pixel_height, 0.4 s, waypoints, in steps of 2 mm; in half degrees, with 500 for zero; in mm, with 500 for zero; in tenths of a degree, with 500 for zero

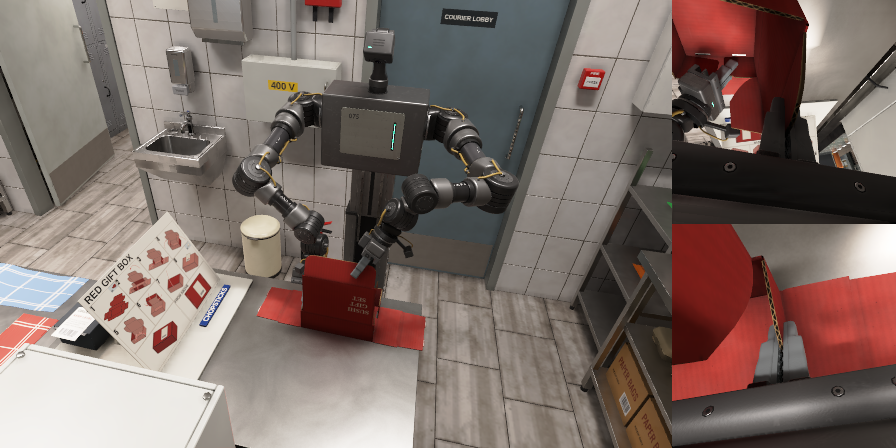R -62 1013 995, -11 83 -55, -98 0 20, 2. L 85 789 912, -51 85 -16, -22 -30 -93, 2. Base. Camera 1930, 2 57 82, 100 -4 0

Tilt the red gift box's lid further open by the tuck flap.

R304306457500500500498 L351292558475499507498 B500500500
